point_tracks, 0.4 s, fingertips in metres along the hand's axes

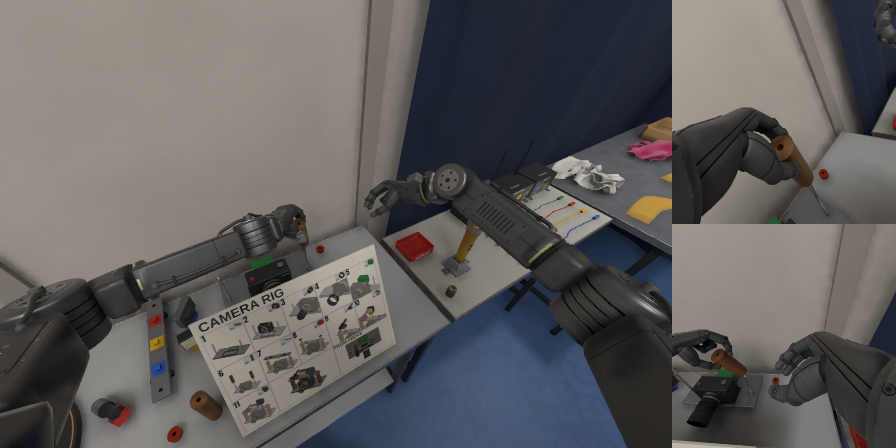R 88 -37 662, -66 64 39, -24 -67 70, 20, tips 12 23 105, 20 55 105, 5 56 105, -9 33 56, -19 34 49. L -94 8 713, 29 41 86, 2 90 -43, 24, tips 13 -21 104, 20 -57 105, 5 -60 105, -9 -34 48, -18 -34 44. Base. Camera 1555, 0 -72 -70
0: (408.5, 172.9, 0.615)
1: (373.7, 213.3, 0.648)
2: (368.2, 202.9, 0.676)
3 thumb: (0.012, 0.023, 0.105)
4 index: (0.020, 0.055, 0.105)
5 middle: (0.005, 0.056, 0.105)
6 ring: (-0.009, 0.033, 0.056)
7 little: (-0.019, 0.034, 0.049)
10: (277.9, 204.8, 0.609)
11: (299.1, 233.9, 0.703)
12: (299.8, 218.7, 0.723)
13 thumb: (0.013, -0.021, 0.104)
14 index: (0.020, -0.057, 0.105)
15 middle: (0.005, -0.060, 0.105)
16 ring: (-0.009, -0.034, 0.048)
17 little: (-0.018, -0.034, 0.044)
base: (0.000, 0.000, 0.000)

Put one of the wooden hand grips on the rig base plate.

0: (408.5, 172.8, 0.615)
1: (373.7, 213.3, 0.648)
2: (368.2, 202.9, 0.676)
3 thumb: (0.012, 0.023, 0.104)
4 index: (0.020, 0.056, 0.106)
5 middle: (0.005, 0.055, 0.105)
6 ring: (-0.009, 0.034, 0.055)
7 little: (-0.018, 0.034, 0.048)
10: (278.9, 210.5, 0.619)
11: (299.6, 235.0, 0.718)
12: (300.0, 224.8, 0.730)
13 thumb: (0.015, -0.040, 0.098)
14 index: (0.019, -0.047, 0.102)
15 middle: (0.005, -0.048, 0.101)
16 ring: (-0.009, -0.034, 0.047)
